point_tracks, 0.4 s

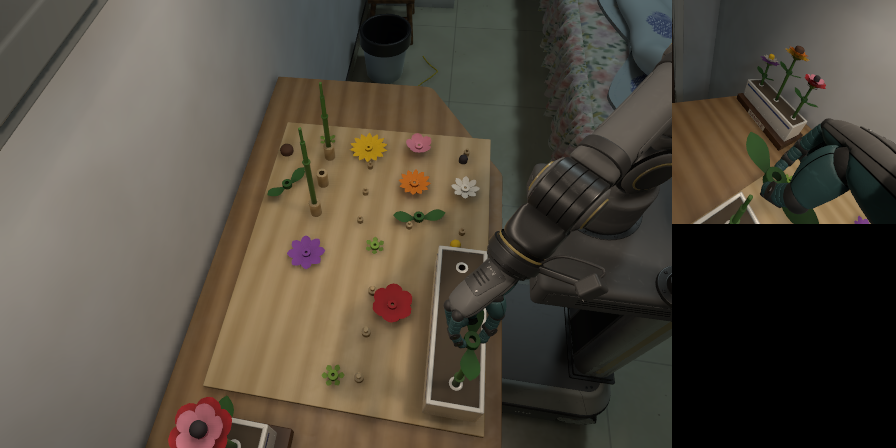R 174 146 604, 14 77 62, -97 24 -7, 7, tips 14 26 104, 13 53 105, 6 38 54. Base. Camera 878, -7 -53 -85
0: (474.9, 271.0, 0.529)
1: (481.2, 334.8, 0.605)
2: (461.2, 340.2, 0.603)
3: (0.014, 0.026, 0.104)
4: (0.013, 0.053, 0.105)
5: (0.006, 0.038, 0.054)
base: (0.000, 0.000, 0.000)

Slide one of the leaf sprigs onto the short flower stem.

0: (475.3, 284.9, 0.538)
1: (480.3, 347.1, 0.612)
2: (465.8, 351.5, 0.611)
3: (0.015, 0.031, 0.103)
4: (0.014, 0.046, 0.103)
